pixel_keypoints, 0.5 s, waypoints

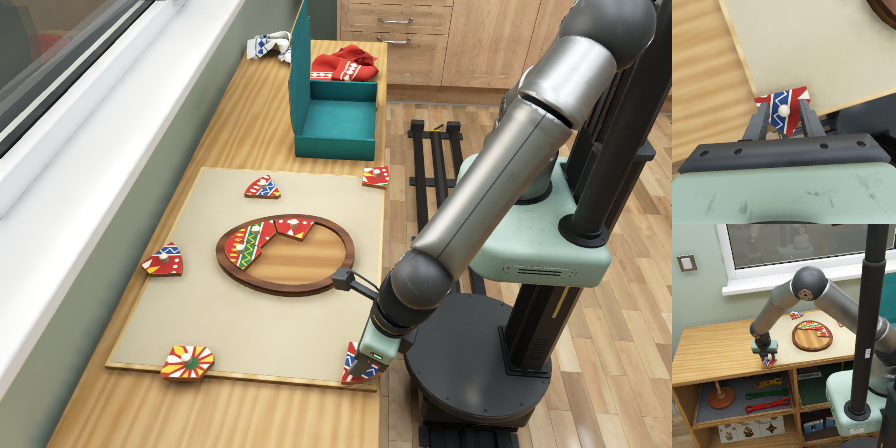R 40 209 813, -31 63 71, 32 -64 70, 39. Base. Camera 739, 0 -74 -67

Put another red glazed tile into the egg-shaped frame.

R554634491523699509526683476 B500500500
